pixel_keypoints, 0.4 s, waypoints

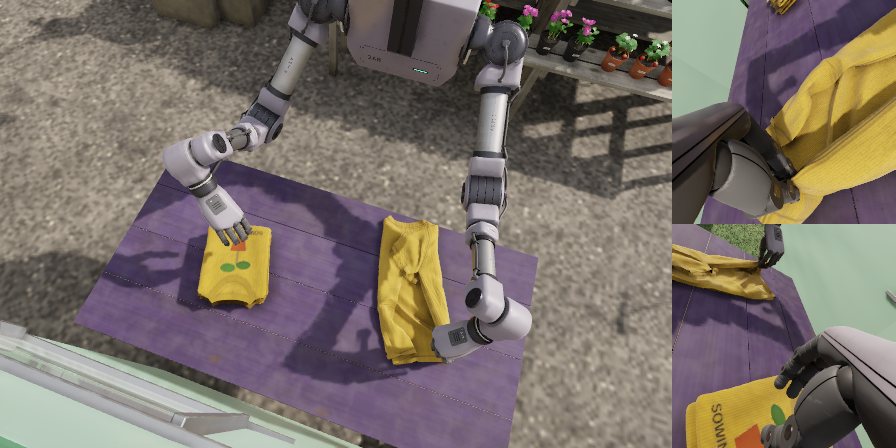R -247 6 1068, 4 45 89, 65 67 -36, 36, tips 15 21 124, 23 73 125, 5 72 125, -13 73 122, -34 74 110. L 270 299 1049, 11 53 84, 99 -14 -4, 0, tips 14 -37 125, 21 -51 126, 5 -50 127, -11 -47 121, -28 -49 109. Base. Camera 1138, 1 -41 -91

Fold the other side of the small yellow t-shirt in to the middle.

R391467500t500500500i500500500r500500500l500500500 L602652503605677499594678500t507458477i498525487m500514492r500500500l500500500 B500500500
